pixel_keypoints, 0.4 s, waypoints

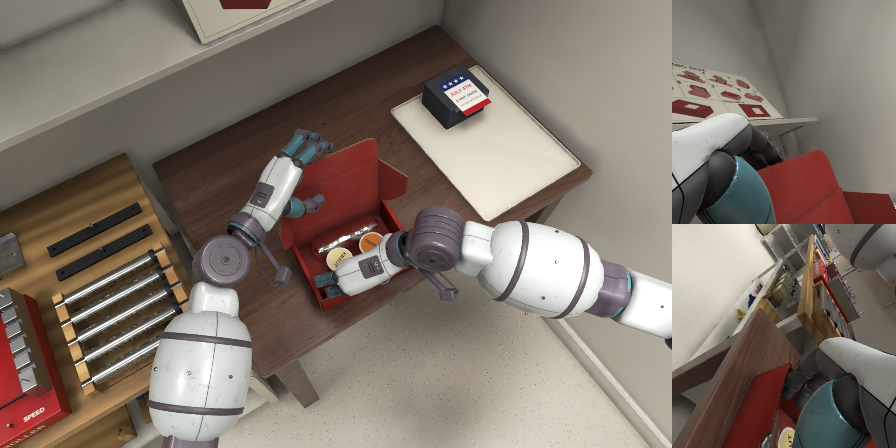R 33 105 995, -14 9 99, -93 34 -17, 75, tips 21 10 153, 30 106 154, 6 106 155. L -30 -91 900, 55 -24 80, -11 93 36, 82, tips 21 -8 153, 30 -110 155, 6 -111 154. Base. Camera 1754, -5 -46 -89

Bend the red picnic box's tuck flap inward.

R527576500535563500496587501t500501500i500500500m500500500 L441451507477457509488393496t500499500i500503500m500504500 B500500500
